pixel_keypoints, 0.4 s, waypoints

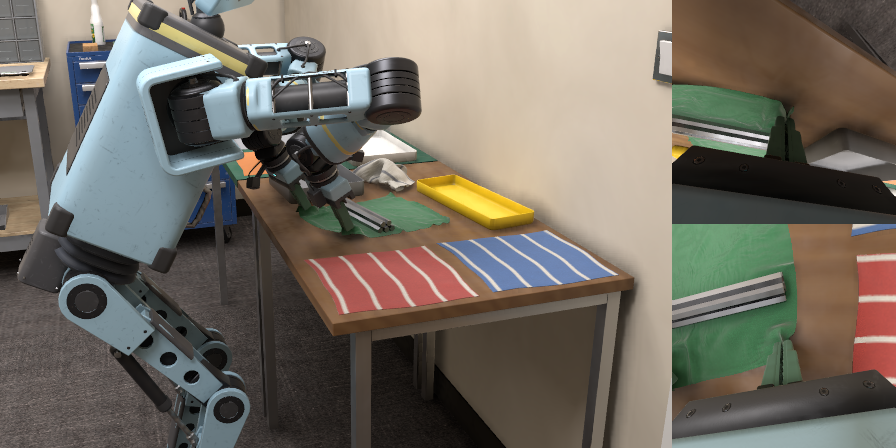R 22 0 1684, 38 78 50, 50 28 -82, 2. L -75 -48 1829, 44 74 52, -50 -28 82, 2. Base. Camera 1381, -1 -94 -34

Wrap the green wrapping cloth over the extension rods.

R503413506513487499516490503 L458389506471457499474459502 B500500500
